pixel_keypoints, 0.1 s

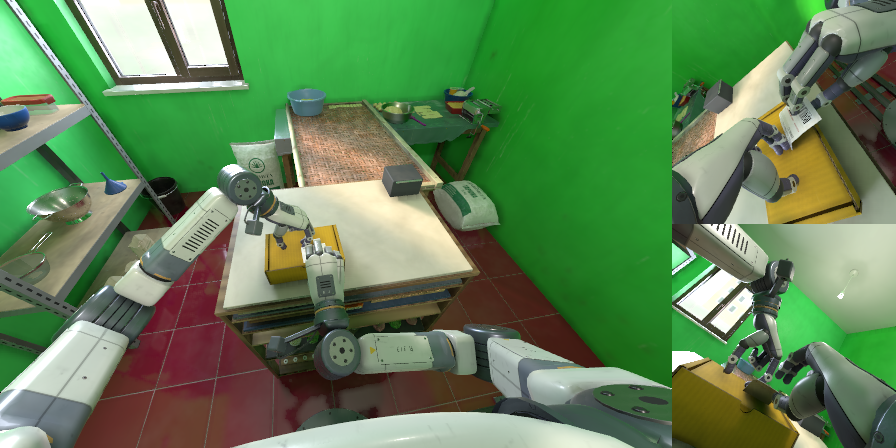R -50 77 543, -13 -27 95, -9 -96 -28, 19, tips 15 30 124, 24 63 125, 7 64 125, -10 40 66, -21 39 59. L -115 55 609, -12 70 70, -95 13 -29, 38, tips 15 -21 124, 22 -74 125, 6 -74 125, -10 -40 66, -22 -39 60. Base. Head -9 46. Camera 572, 0 -70 -72

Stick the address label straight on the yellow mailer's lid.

R481583501479554499477536503t500501501i500500500m500500500r500500499l500500500 L458482507445534502470528506t500501500i501498500m500498501r500500500l500500500 B500500500 E501500
